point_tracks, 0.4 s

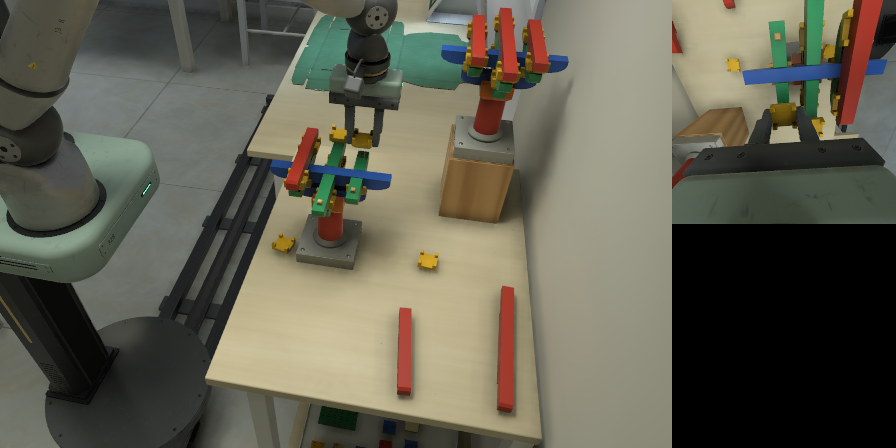R 47 -149 923, -1 71 70, -98 -13 12, 33. Base. Camera 1524, 1 -71 -70
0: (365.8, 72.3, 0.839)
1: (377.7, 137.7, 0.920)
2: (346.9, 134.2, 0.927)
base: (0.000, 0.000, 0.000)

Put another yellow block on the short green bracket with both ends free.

0: (365.8, 84.1, 0.854)
1: (368.0, 146.4, 0.937)
2: (356.6, 145.0, 0.939)
